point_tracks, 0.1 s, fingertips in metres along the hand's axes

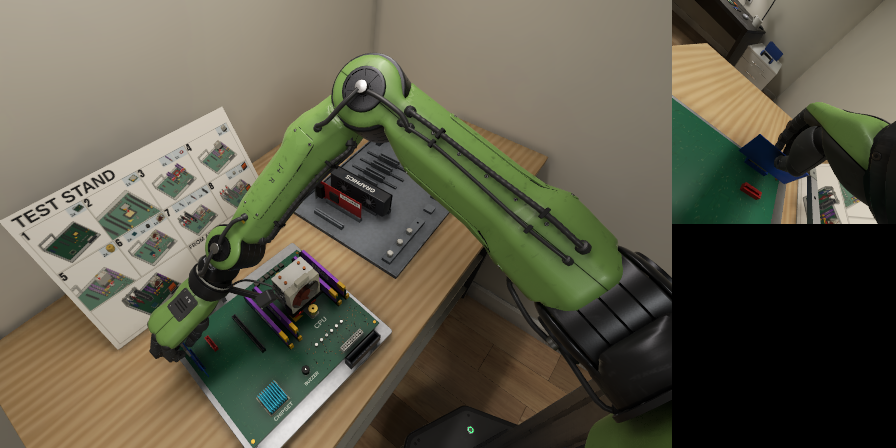R -258 206 656, -25 60 76, -69 44 -57, 7, tips 15 35 124, 23 57 125, 7 57 124, -10 43 56. Base. Camera 730, 0 -63 -78
0: (178.5, 315.4, 0.564)
1: (189.8, 339.9, 0.664)
2: (175.1, 349.9, 0.648)
3 thumb: (0.015, 0.035, 0.124)
4 index: (0.023, 0.057, 0.125)
5 middle: (0.007, 0.057, 0.124)
6 ring: (-0.010, 0.043, 0.056)
base: (0.000, 0.000, 0.000)

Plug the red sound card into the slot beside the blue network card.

0: (177.0, 309.8, 0.562)
1: (189.1, 337.7, 0.659)
2: (173.5, 348.4, 0.642)
4 index: (0.023, 0.059, 0.125)
5 middle: (0.007, 0.058, 0.124)
6 ring: (-0.010, 0.040, 0.062)
base: (0.000, 0.000, -0.001)
